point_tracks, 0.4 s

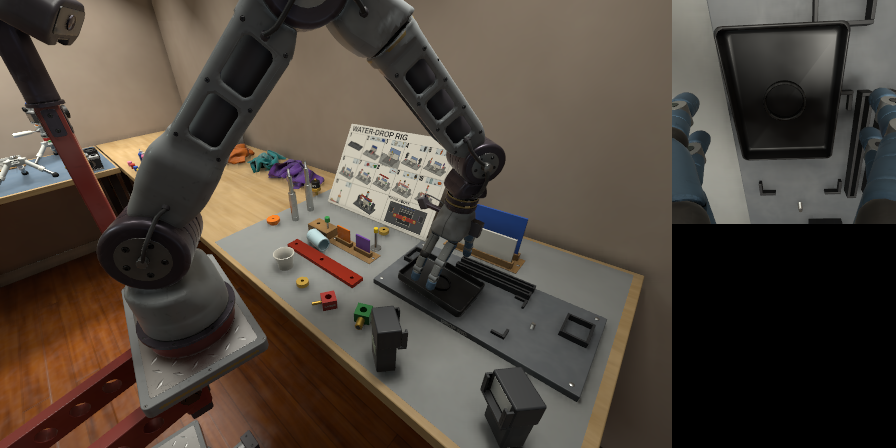R 239 88 682, -2 82 57, 73 -38 57, 126, tips 18 -77 145, 18 77 145, -18 77 145, -18 -77 145. Base. Camera 1291, -6 -85 -52
0: (455.0, 217.7, 0.614)
1: (423.3, 277.8, 0.641)
2: (458.1, 248.3, 0.724)
3: (0.018, -0.077, 0.145)
4: (0.018, 0.077, 0.145)
5: (-0.018, 0.077, 0.145)
6: (-0.018, -0.077, 0.145)
base: (0.000, 0.000, 0.000)

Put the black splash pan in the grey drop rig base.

0: (454.6, 227.5, 0.623)
1: (423.3, 286.2, 0.651)
2: (457.0, 255.7, 0.735)
